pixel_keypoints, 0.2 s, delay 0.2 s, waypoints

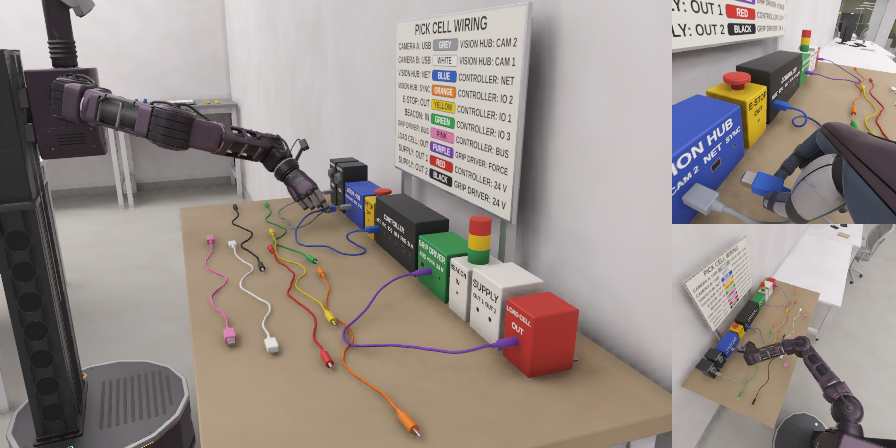R -27 -40 1344, 57 71 41, 31 28 -91, 5, tips 13 27 105, 14 51 106, 6 38 52, -9 36 47, -18 35 43. Base. Camera 417, -2 -95 -30

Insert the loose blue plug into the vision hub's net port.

R467423502495477501497480506t503518493i502481492m500500501r501499501l500500500 B500500500
